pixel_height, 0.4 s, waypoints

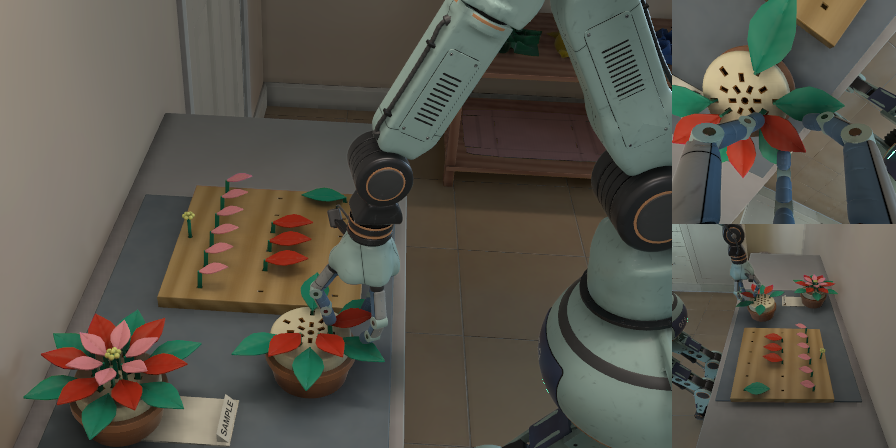R 45 858 960, -9 100 0, 100 9 -4, 50, tips 0 -34 147, 28 16 146, -29 16 147. Base. Camera 976, 1 59 81, 100 -2 0

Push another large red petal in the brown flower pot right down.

R355321111500500497501t500498501i501501500m500500500 B500500500
